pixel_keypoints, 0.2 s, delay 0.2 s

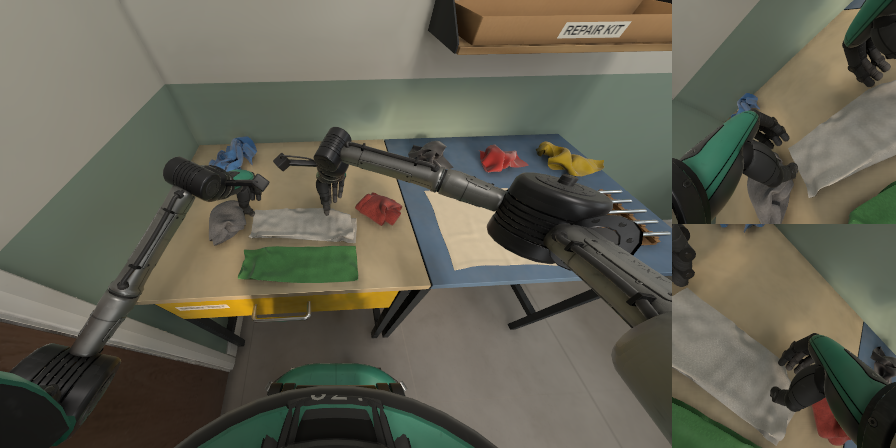R -28 -52 624, 2 78 63, -11 -62 78, 35, tips 15 22 124, 21 72 125, 4 72 125, -13 73 122, -28 75 109. L -217 -52 590, 0 56 83, -3 83 -56, 36, tips 15 -22 124, 21 -73 125, 4 -73 125, -13 -74 122, -27 -76 109. Base. Head 0 46. Camera 1300, 0 -61 -79

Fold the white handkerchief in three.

R488411505492478510489465499t500500500i500501500m500501500r500501500l500501500 L409410604418477553423462558t500501500i500500500m500501500r500502500l500502500 B500500500
